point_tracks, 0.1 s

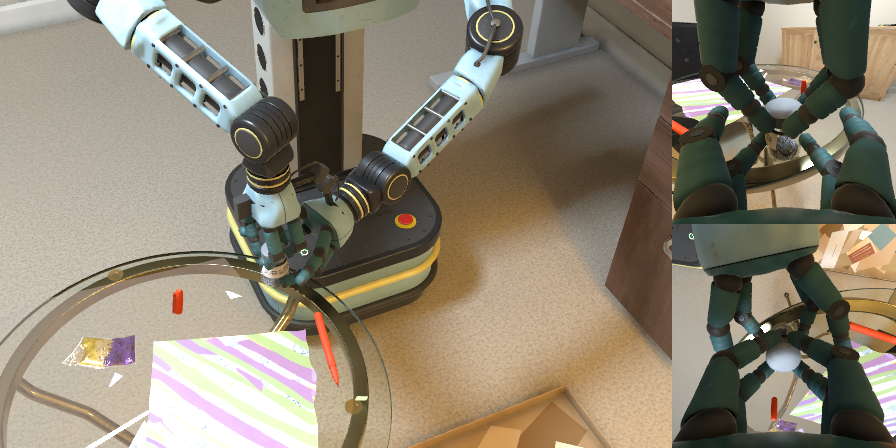R -90 38 1245, 1 72 69, 53 58 -62, 5, tips 20 -10 129, 19 11 129, -19 16 131, -19 -17 131. L -88 54 1264, -73 58 -35, -67 -51 54, 112, tips 19 66 131, 19 -66 131, -19 -26 136, -19 26 136. Camera 1550, 0 -72 -69
0: (268.7, 187.6, 1.162)
1: (269.6, 244.0, 1.252)
2: (278.0, 254.4, 1.237)
3: (0.020, -0.010, 0.129)
4: (0.019, 0.011, 0.129)
5: (-0.019, 0.016, 0.131)
6: (-0.019, -0.017, 0.131)
10: (335.4, 213.1, 1.307)
11: (249.2, 236.4, 1.300)
12: (304.8, 283.9, 1.228)
13: (0.019, 0.066, 0.131)
14: (0.019, -0.066, 0.131)
15: (-0.019, -0.026, 0.136)
16: (-0.019, 0.026, 0.136)

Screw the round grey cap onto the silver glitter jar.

0: (269.3, 188.3, 1.163)
1: (273.1, 245.5, 1.253)
2: (274.8, 255.0, 1.238)
3: (0.019, 0.010, 0.119)
4: (0.019, -0.020, 0.109)
5: (-0.019, -0.020, 0.109)
6: (-0.019, 0.020, 0.109)
10: (335.7, 213.3, 1.307)
11: (249.5, 236.6, 1.300)
12: (305.1, 284.1, 1.229)
15: (-0.019, -0.011, 0.133)
16: (-0.019, 0.011, 0.133)
